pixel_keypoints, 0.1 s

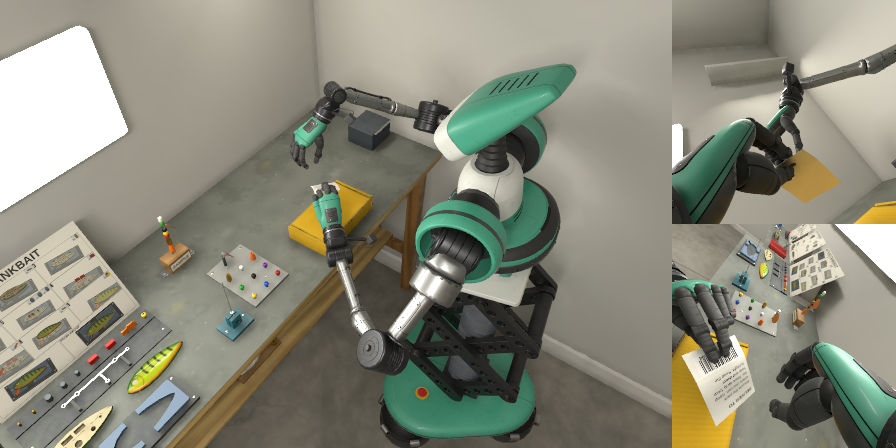R -77 -189 1593, 1 69 72, -82 42 -39, 22, tips 15 28 125, 21 66 125, 4 65 125, -12 66 122, -27 67 109. L -26 -99 1552, -22 -51 83, 8 84 54, 0, tips 15 -42 124, 24 -52 125, 6 -52 125, -10 -43 56, -22 -42 51. Base. Camera 1230, -4 -68 -73

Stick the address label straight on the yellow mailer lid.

R472358500479403499469409501t500500500l500500500 L499478500490453500490444500t501483493i498509496m499510494r500500500l501501501
